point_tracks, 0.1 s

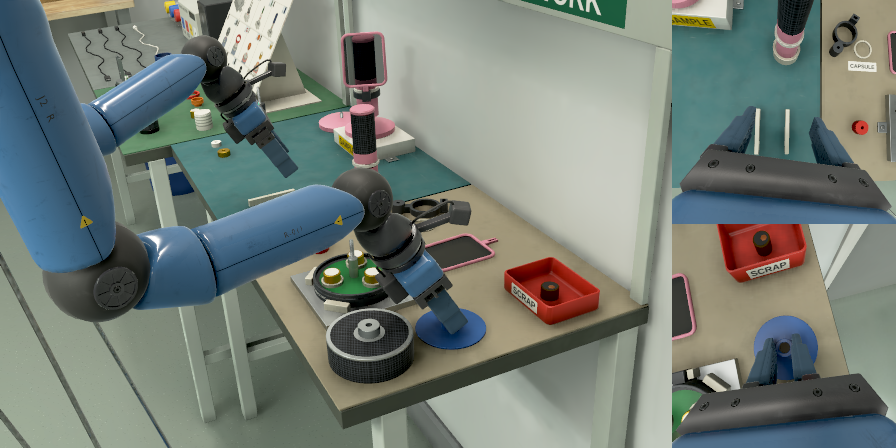R 150 120 1032, 54 67 52, 31 41 -86, 24. L -93 -114 1372, 54 68 49, 24 43 -87, 76. Base. Camera 616, -8 -88 -46
0: (403.3, 255.1, 0.970)
1: (441.1, 305.4, 1.051)
2: (455.3, 322.2, 1.014)
10: (241.2, 106.4, 1.314)
11: (287.4, 168.0, 1.331)
12: (277.5, 148.6, 1.414)
base: (0.000, 0.000, 0.000)

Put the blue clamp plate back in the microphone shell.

0: (402.2, 239.4, 0.961)
1: (443.9, 295.3, 1.032)
2: (451.0, 303.4, 1.014)
10: (241.3, 106.4, 1.314)
11: (287.4, 168.1, 1.330)
12: (277.5, 148.6, 1.414)
